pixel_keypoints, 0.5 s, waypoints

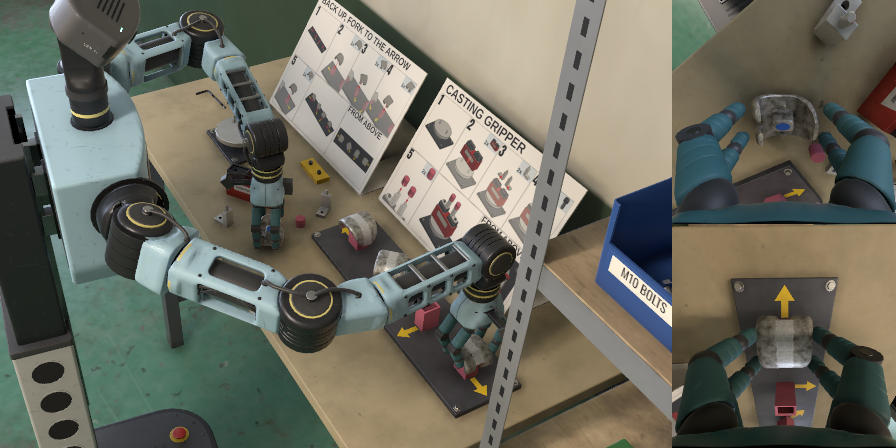R 231 211 1551, -3 76 64, -87 30 -39, 51, tips 18 -33 130, 19 35 131, -19 33 131, -19 -32 131. L -136 6 1836, -3 76 65, 4 -65 76, 81, tips 19 49 131, 19 -48 131, -19 -49 131, -19 49 131. Base. Camera 2116, 3 -76 -65

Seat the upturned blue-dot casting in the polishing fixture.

R641609501645675499618692503t500523494i500463487m500463486r500536486 L431436502435480503430532500t500500500i500500500m500500500r500500500 B500500500
